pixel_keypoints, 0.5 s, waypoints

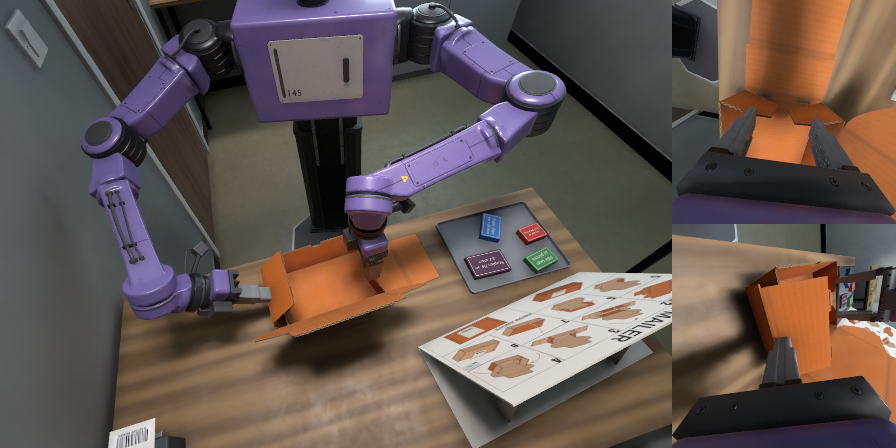R -149 147 708, 77 16 62, 57 -61 -55, 0. L 66 75 743, 5 58 82, 30 77 -56, 72. Base. Camera 1579, -5 -57 -82

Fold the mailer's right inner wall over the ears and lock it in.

R376602503431609503435602503 L530506508538581505522526509 B500500500
